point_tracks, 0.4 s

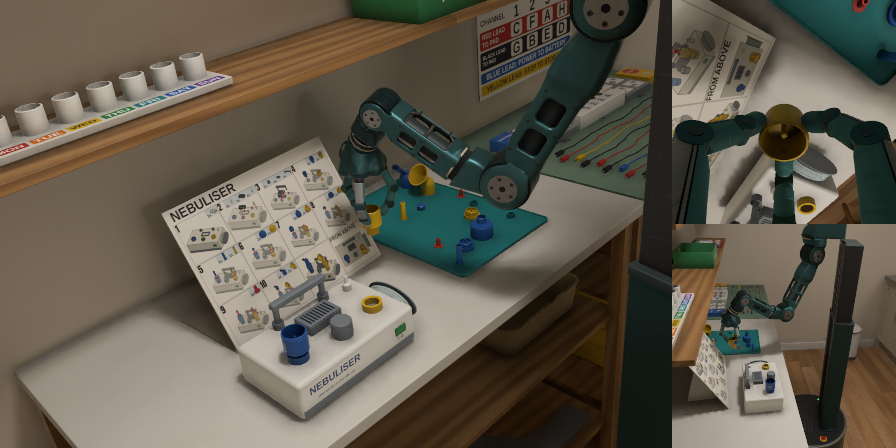R 69 -24 1467, 15 88 45, 69 23 -68, 37, tips 0 -27 151, 23 13 151, -23 13 151. Base. Camera 827, -13 -88 -47
0: (360.8, 157.8, 1.413)
1: (358.9, 208.4, 1.487)
2: (378.9, 214.5, 1.448)
3: (0.000, -0.027, 0.151)
4: (0.023, 0.013, 0.151)
5: (-0.023, 0.013, 0.151)
base: (0.000, 0.000, 0.000)

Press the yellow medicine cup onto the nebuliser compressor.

0: (358.7, 173.9, 1.319)
1: (357.3, 229.0, 1.385)
2: (375.8, 232.5, 1.361)
3: (0.000, 0.001, 0.137)
4: (-0.009, -0.005, 0.130)
5: (0.011, -0.007, 0.129)
